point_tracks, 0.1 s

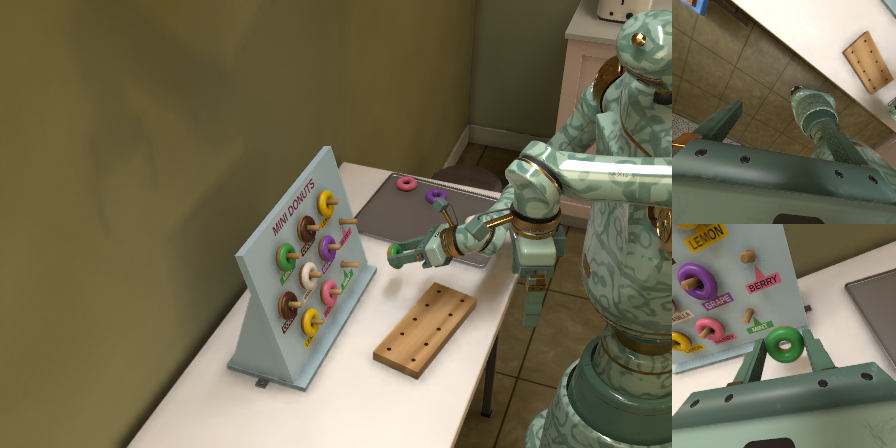R 138 65 1875, -82 20 53, 40 -46 79, 51. L 282 101 1263, 4 80 60, 3 -60 80, 110. Base. Camera 1279, -4 -80 -60
0: (445.8, 242.2, 1.811)
1: (391.9, 260.3, 1.847)
2: (402.9, 244.7, 1.903)
10: (532.3, 226.2, 1.192)
11: (517.9, 263.0, 1.316)
12: (530.7, 320.6, 1.211)
base: (0.000, 0.000, 0.000)

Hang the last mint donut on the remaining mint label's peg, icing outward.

0: (430.4, 257.4, 1.790)
1: (373.8, 268.4, 1.822)
2: (386.1, 253.9, 1.879)
10: (532.3, 226.3, 1.192)
11: (517.8, 262.9, 1.316)
12: (530.6, 320.6, 1.211)
